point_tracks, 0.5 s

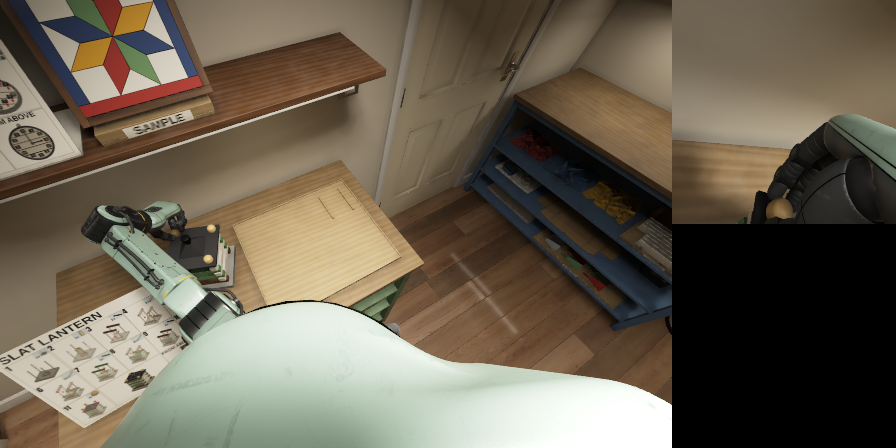R -510 25 881, 0 55 83, 15 -83 55, 16, tips 20 39 148, 31 73 150, 8 74 151, -14 52 68. Base. Camera 936, 0 -55 -83
0: (152.3, 208.3, 0.780)
1: (170.2, 235.8, 0.871)
2: (175.5, 226.3, 0.890)
3: (0.020, 0.039, 0.148)
4: (0.031, 0.073, 0.150)
5: (0.008, 0.074, 0.151)
6: (-0.014, 0.052, 0.068)
base: (0.000, 0.000, 0.000)

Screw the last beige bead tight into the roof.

0: (152.4, 208.6, 0.780)
1: (170.1, 233.5, 0.876)
2: (176.0, 229.1, 0.885)
3: (0.020, 0.050, 0.145)
4: (0.030, 0.070, 0.148)
5: (0.007, 0.066, 0.147)
6: (-0.014, 0.051, 0.068)
